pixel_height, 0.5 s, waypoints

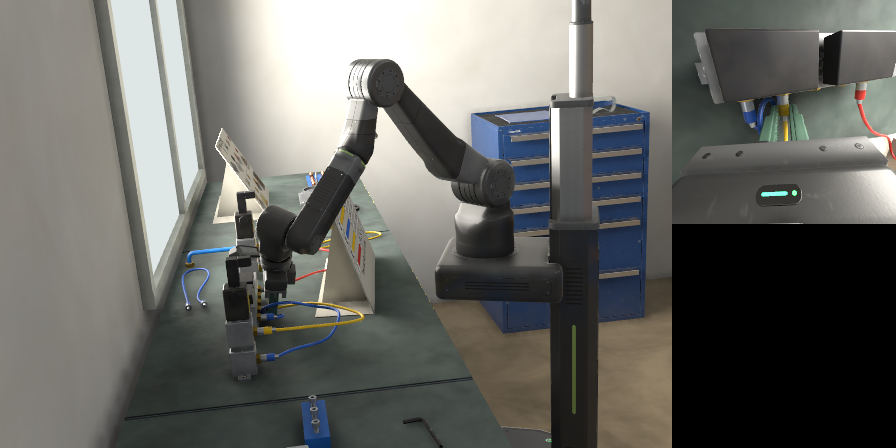R -197 641 1636, -18 93 33, -8 -34 93, 14. Base. Camera 678, -2 27 96, 100 8 0

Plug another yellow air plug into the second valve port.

R271305039500500501510 B500500500
